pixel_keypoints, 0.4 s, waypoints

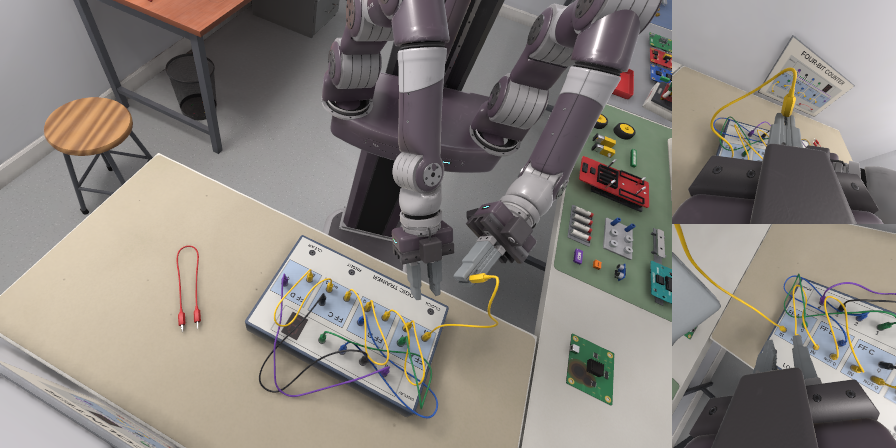R 164 119 696, 14 92 38, -97 20 -11, 26. L 205 82 594, -67 70 -26, -69 -71 -13, 3. Base. Camera 806, 12 -55 -83

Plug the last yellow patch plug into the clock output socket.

R577451395587542429563550423 L652516540602581554609594548 B500500500
